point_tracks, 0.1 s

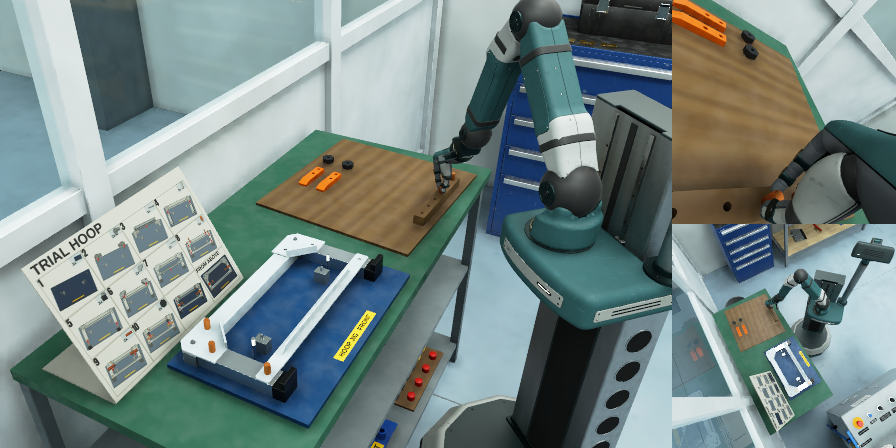R 292 -106 1742, -1 84 55, -31 -52 79, 2, tips 15 33 124, 16 56 125, 7 43 73. Base. Camera 1746, 1 -83 -55
0: (444.7, 145.6, 1.676)
1: (442.0, 186.5, 1.734)
2: (438.6, 182.8, 1.751)
3: (0.015, 0.033, 0.124)
4: (0.016, 0.056, 0.125)
5: (0.007, 0.043, 0.073)
base: (0.000, 0.000, 0.000)

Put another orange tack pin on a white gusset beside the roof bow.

0: (444.8, 144.8, 1.675)
1: (442.0, 185.6, 1.733)
2: (438.8, 182.2, 1.749)
3: (0.016, 0.045, 0.121)
4: (0.018, 0.044, 0.121)
5: (0.007, 0.043, 0.070)
